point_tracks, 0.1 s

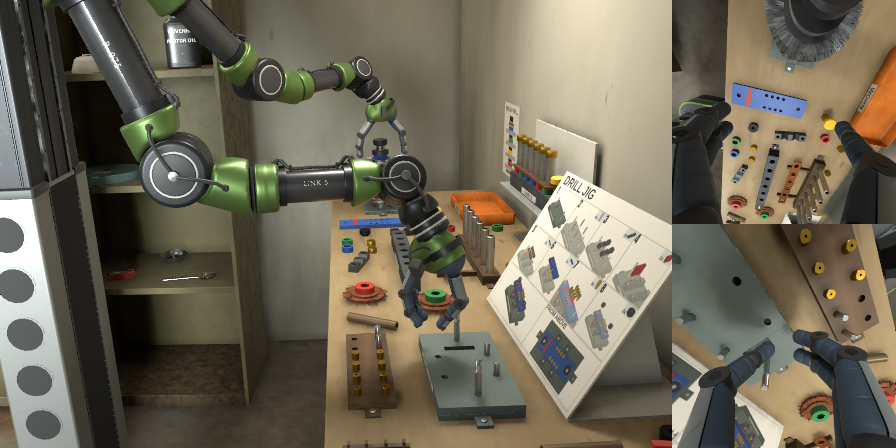R 158 155 1024, -3 95 32, -88 -17 44, 20, tips 0 -19 146, 12 18 147, -12 18 147. L 134 -214 1806, 5 96 29, 99 -9 13, 115, tips 0 67 146, 12 -65 147, -12 -65 147. Base. Camera 531, -4 -96 -29
0: (436.1, 249.1, 0.986)
1: (441.7, 319.8, 1.016)
2: (419.0, 314.0, 1.033)
3: (0.000, -0.019, 0.146)
4: (0.012, 0.018, 0.147)
5: (-0.012, 0.018, 0.147)
10: (380.0, 108.0, 1.771)
11: (403.5, 148.0, 1.815)
12: (358.3, 151.2, 1.797)
13: (0.000, 0.067, 0.146)
14: (0.012, -0.065, 0.147)
15: (-0.012, -0.065, 0.147)
base: (0.000, 0.000, 0.000)

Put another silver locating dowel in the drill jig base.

0: (397.0, 245.4, 1.034)
1: (404.7, 312.8, 1.064)
2: (383.6, 307.8, 1.081)
5: (-0.012, 0.017, 0.147)
10: (380.1, 108.0, 1.771)
11: (403.7, 148.0, 1.814)
12: (358.3, 151.3, 1.796)
14: (0.012, -0.066, 0.146)
15: (-0.012, -0.066, 0.146)
